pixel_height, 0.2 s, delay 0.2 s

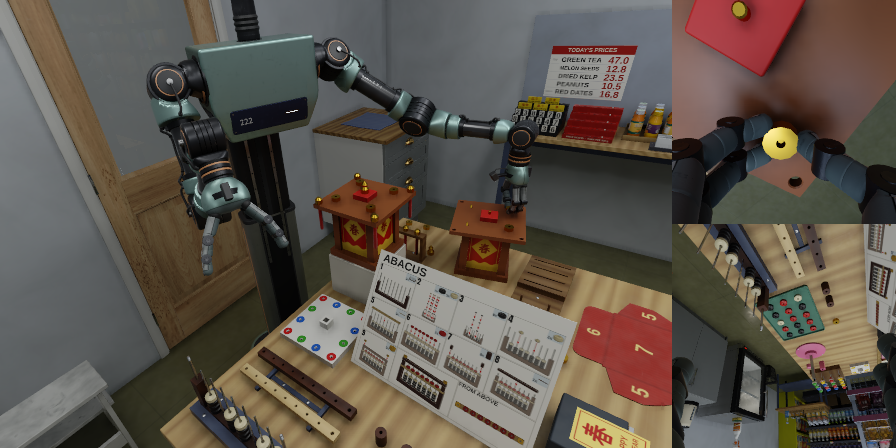R -205 398 576, 28 83 -49, 87 0 50, 126, tips 0 -75 146, 12 74 147, -12 74 147. L 504 601 1029, 0 100 0, -9 0 100, 15, tips 0 16 144, 12 -16 146, -12 -15 146. Base. Camera 795, -4 52 86, 100 8 0

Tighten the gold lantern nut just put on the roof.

R245252398i500500500m500500500 L510206195500606500485t500490496i500509497m500508497 B500500500
